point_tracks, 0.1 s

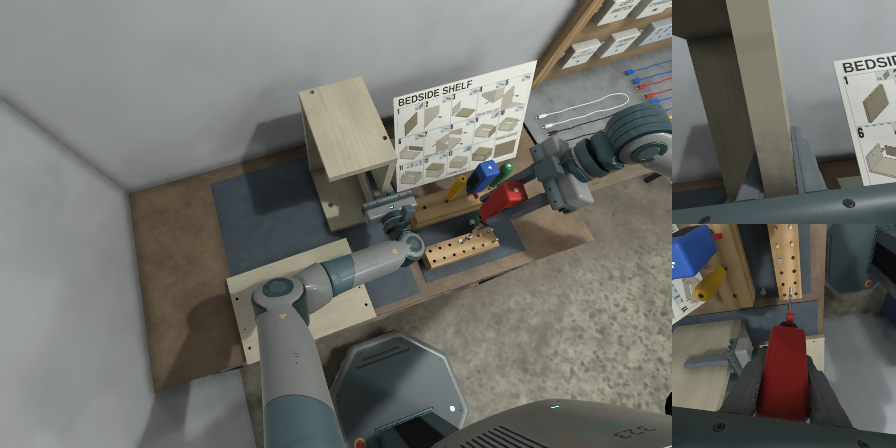R 324 -31 696, -50 40 77, 6 90 -43, 42. L 90 -167 893, -32 -89 33, 95 -30 11, 18. Base. Camera 1810, 0 -35 -94
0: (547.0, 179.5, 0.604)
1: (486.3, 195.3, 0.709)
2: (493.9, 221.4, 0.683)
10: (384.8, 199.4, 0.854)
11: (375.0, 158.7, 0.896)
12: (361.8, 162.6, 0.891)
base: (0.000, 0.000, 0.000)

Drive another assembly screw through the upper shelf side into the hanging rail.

0: (539.8, 146.5, 0.568)
1: (476.0, 175.0, 0.664)
2: (483.9, 195.8, 0.637)
10: (384.8, 199.4, 0.854)
11: (372.1, 159.6, 0.895)
12: (365.1, 161.6, 0.893)
